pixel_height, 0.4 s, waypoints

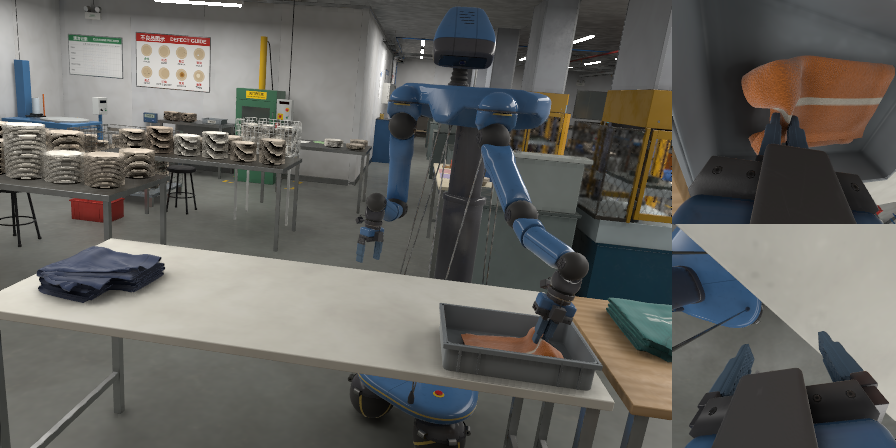R 179 642 1986, -5 100 -5, -69 -7 -72, 94. L 612 625 1324, -20 98 3, -97 -20 14, 13. Base. Camera 687, 2 25 97, 100 -8 0

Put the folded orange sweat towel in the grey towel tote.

R367256046501500499500 L542343048498499487494 B500500500
